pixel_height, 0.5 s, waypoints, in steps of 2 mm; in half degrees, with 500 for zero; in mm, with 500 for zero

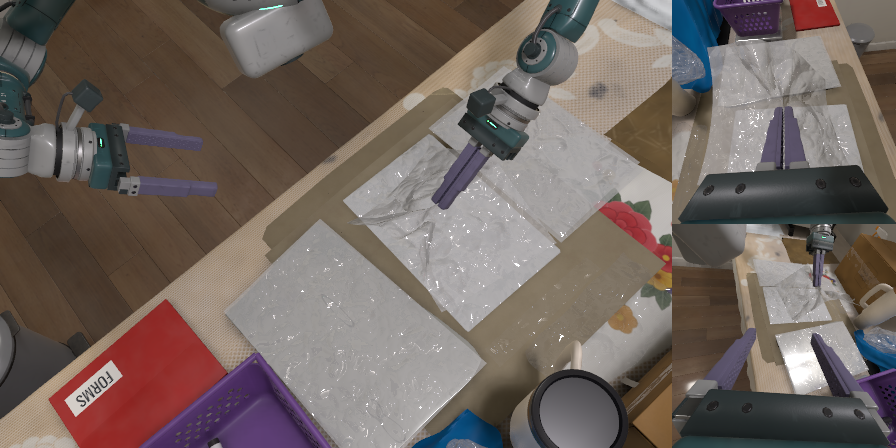R -256 644 403, 78 59 19, 37 -19 -91, 80. L 70 749 389, -56 67 -48, -65 0 76, 2. Camera 1658, -10 90 43, 99 11 0

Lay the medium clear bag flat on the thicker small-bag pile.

R199164507 L452202416500502500498
